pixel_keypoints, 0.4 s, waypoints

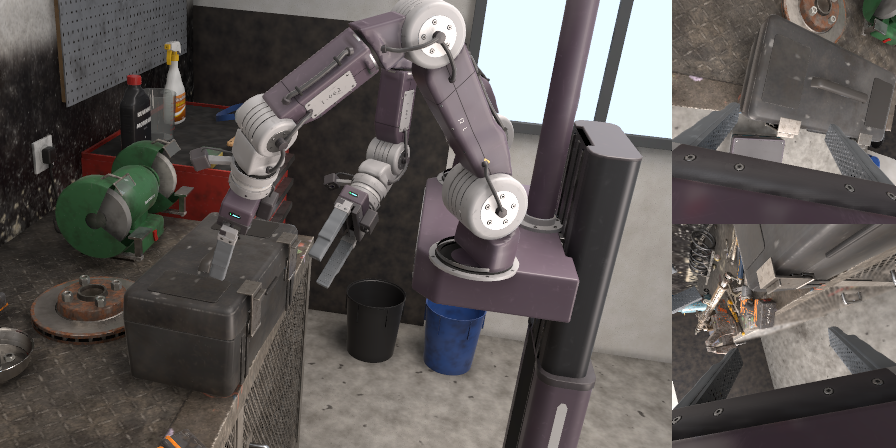R -26 76 1269, -48 79 -37, 9 46 88, 110. L -169 34 1154, -29 65 71, 25 -66 71, 110. Camera 797, 7 -91 -40

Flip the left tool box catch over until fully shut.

R517482501 L410455500409490500381571500
